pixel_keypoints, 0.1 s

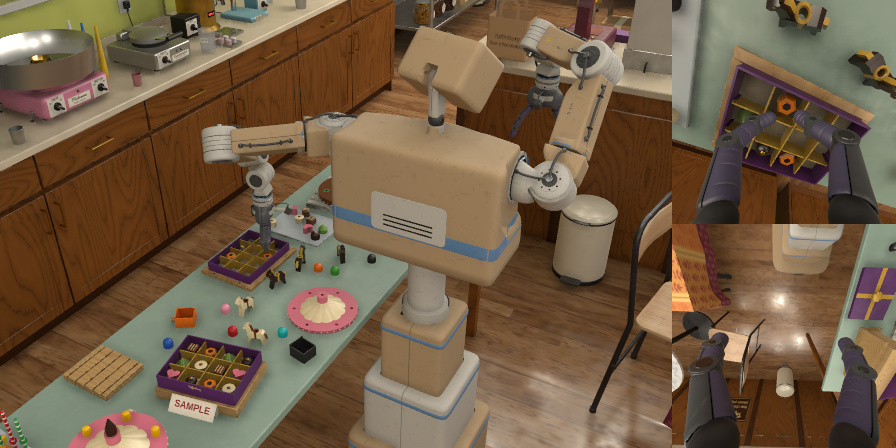R 548 -232 1968, 3 85 53, -85 -26 45, 126, tips 0 -74 146, 0 74 147. L -209 60 2214, 3 84 54, -7 54 -84, 20, tips 0 20 146, 0 -17 147. Base. Camera 1298, -3 -84 -54

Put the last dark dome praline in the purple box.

R707307500728378500675362500 L431459499434514500436506497t500498500i500500500 B500500500
